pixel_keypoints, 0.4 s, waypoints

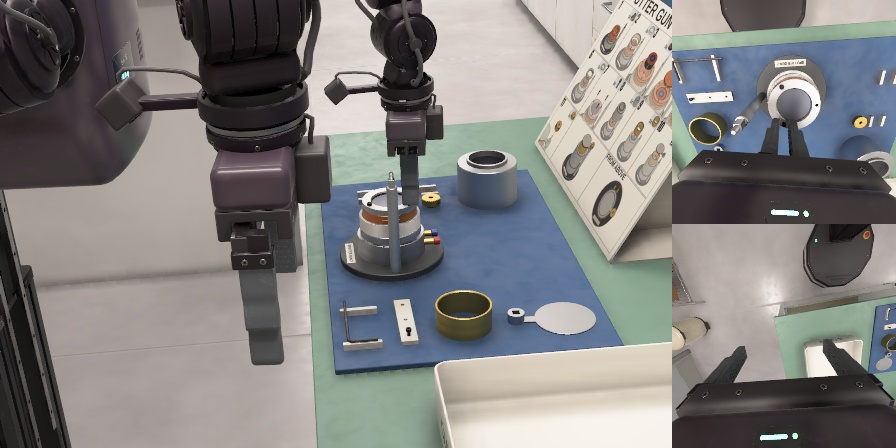R -42 51 713, 7 89 44, 4 -45 89, 110. L 97 -41 1338, 7 90 44, 10 -44 89, 12. Base. Camera 672, -7 -89 -44

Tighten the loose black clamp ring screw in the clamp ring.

R421367500429685500446542500 L569321500572447496573456504 B500500500
